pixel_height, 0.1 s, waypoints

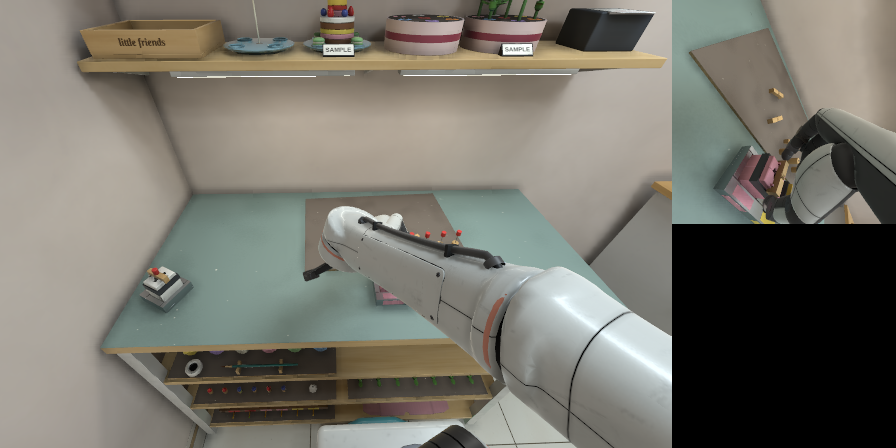R 135 531 447, 53 85 1, -2 0 100, 40, tips 21 24 177, 21 109 178, 9 61 101, -14 58 87, -31 57 78. Base. Camera 621, 0 66 75, 100 0 0

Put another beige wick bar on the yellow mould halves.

R391260112500500500501t500500500i500500500m499501505r500500505l501499505 B500500500
